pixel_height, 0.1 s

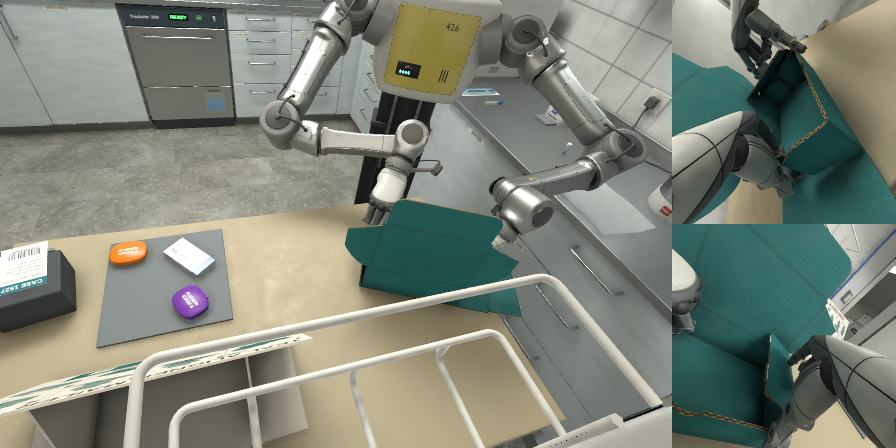R 174 603 564, -14 97 -21, -39 -25 -89, 75, tips 9 -11 133, 16 113 133, 7 47 80, -11 43 71. L 359 653 475, -5 93 -36, 99 10 11, 0, tips 18 -42 121, 20 -55 123, 7 -50 65, -11 -46 60. Base. Camera 686, 9 72 69, 99 -12 0

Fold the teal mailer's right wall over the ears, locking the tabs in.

R382235079505491500484t501504501i503496501m500500500r500500500 L449283010503500500500t503472486i505523483m500502503r500501501 B500500500
